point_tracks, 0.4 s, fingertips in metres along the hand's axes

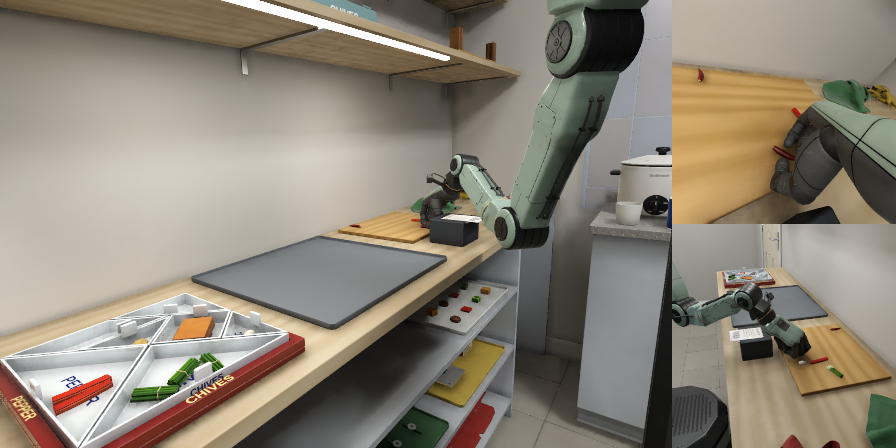R 314 16 1383, -20 96 18, -13 -21 97, 11, tips 22 35 128, 23 77 131, 8 53 89, -13 48 79. Base. Camera 333, -4 -98 -21
0: (434.3, 193.6, 1.362)
1: (427.5, 228.5, 1.368)
2: (424.4, 226.6, 1.398)
3 thumb: (0.022, 0.035, 0.128)
4 index: (0.023, 0.077, 0.131)
5 middle: (0.008, 0.053, 0.089)
6 ring: (-0.013, 0.048, 0.079)
base: (0.000, 0.000, 0.000)

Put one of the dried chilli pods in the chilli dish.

0: (434.3, 194.1, 1.362)
1: (427.0, 228.8, 1.373)
2: (424.8, 227.4, 1.394)
3 thumb: (0.022, 0.040, 0.128)
4 index: (0.024, 0.069, 0.131)
6 ring: (-0.013, 0.049, 0.079)
